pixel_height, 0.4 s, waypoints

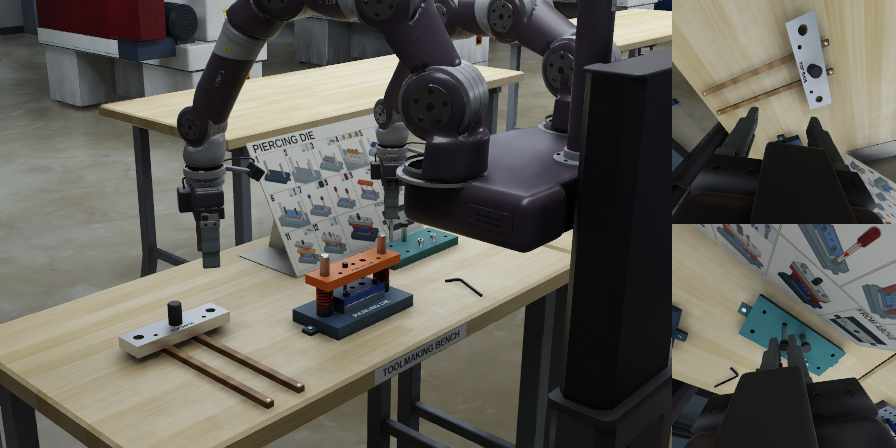R 120 634 1897, 0 100 0, -2 0 100, 14. L -218 551 1436, -1 100 0, -25 -1 97, 70. Base. Camera 736, 0 33 94, 100 0 0

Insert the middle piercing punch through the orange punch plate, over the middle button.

R384200146499486500487 L208251185 B500500500
